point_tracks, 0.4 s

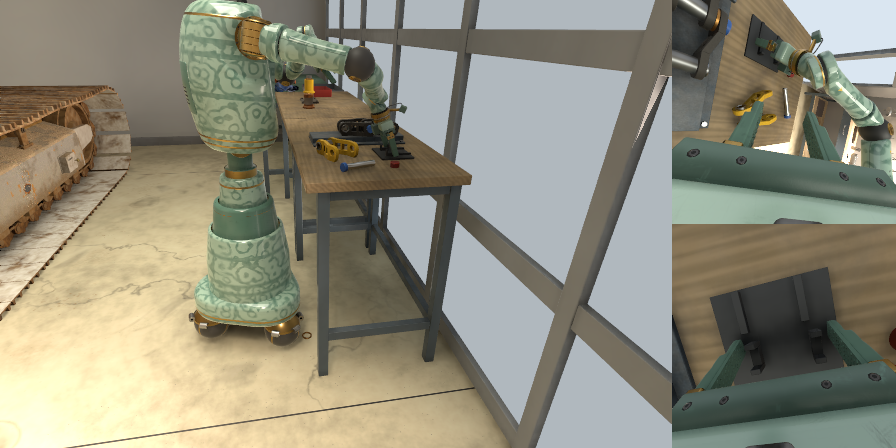R 209 -287 1525, 33 82 47, 18 44 -88, 104. L -8 -572 1535, 53 82 -21, 14 -33 -93, 51. Base. Camera 1281, 2 -90 -44
0: (381.0, 118.4, 1.468)
1: (384.8, 143.7, 1.579)
2: (394.6, 152.6, 1.470)
10: (316.6, 51.7, 1.560)
11: (334.1, 68.0, 1.502)
12: (331.6, 80.6, 1.568)
base: (0.000, 0.000, 0.000)

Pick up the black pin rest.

0: (381.1, 118.2, 1.467)
1: (386.4, 144.8, 1.563)
2: (393.2, 150.9, 1.486)
